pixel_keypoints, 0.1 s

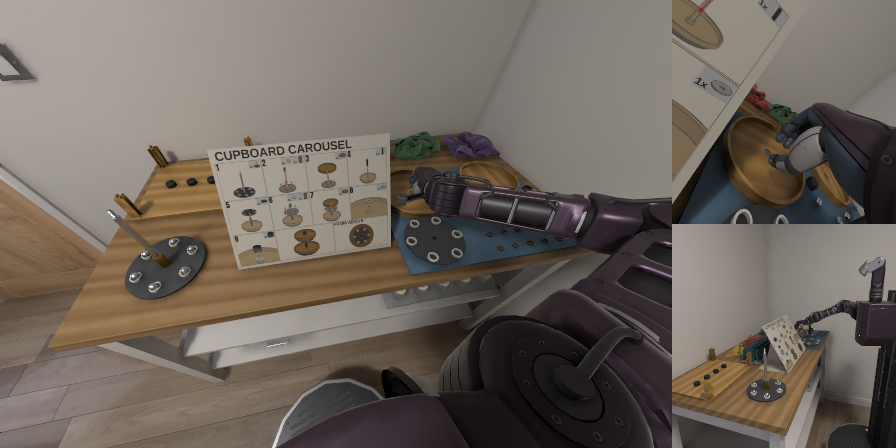R 214 -94 617, 2 29 96, 9 -95 28, 17, tips 13 24 105, 18 54 105, 3 54 105, -10 55 103, -23 56 92. Base. Head -26 49. Camera 527, 0 -66 -75

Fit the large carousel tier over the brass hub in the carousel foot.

R585433567572471556573453554t500500500i500500500m500500500r500500500l500500500 B500500500
